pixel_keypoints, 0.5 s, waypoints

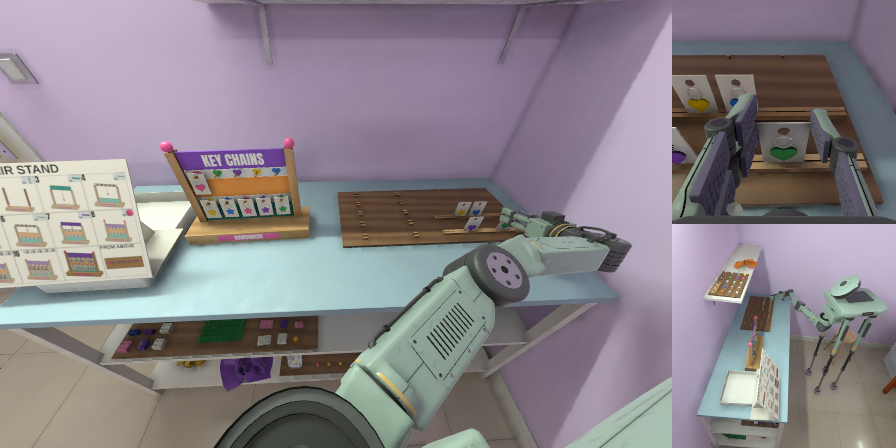R 579 -28 724, -3 -37 93, 100 -2 3, 45. Base. Head -21 42. Camera 551, 0 -75 -66

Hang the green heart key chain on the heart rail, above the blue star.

R726472409679455424696454424 B500500500 E501500
